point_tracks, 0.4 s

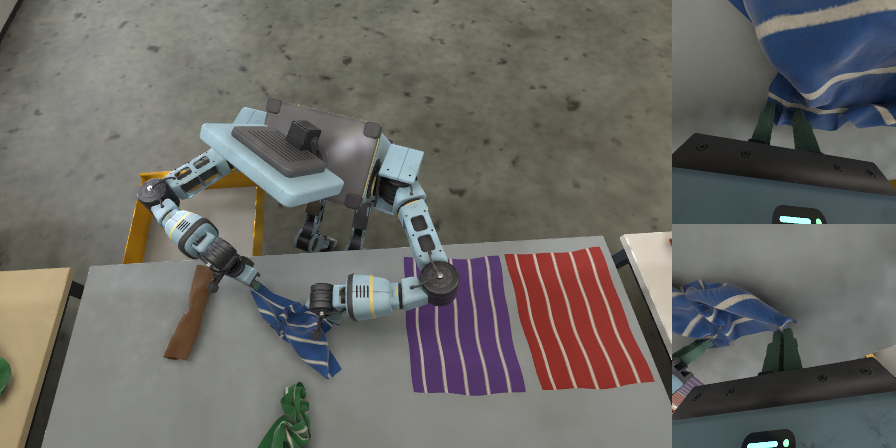R -260 197 1192, 30 55 78, -82 -27 50, 2. L -25 294 1183, 5 45 89, -88 -40 25, 25. Base. Camera 2000, -5 -45 -89
0: (235.1, 267.2, 1.098)
1: (256.6, 285.4, 1.186)
2: (251.6, 282.9, 1.198)
10: (324.1, 305.8, 1.076)
11: (320.8, 311.8, 1.189)
12: (333.3, 318.4, 1.177)
base: (0.000, 0.000, 0.000)

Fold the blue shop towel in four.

0: (235.0, 267.3, 1.098)
1: (256.3, 285.3, 1.187)
2: (251.8, 283.1, 1.197)
10: (322.8, 305.2, 1.079)
11: (321.2, 312.0, 1.190)
12: (330.6, 317.0, 1.182)
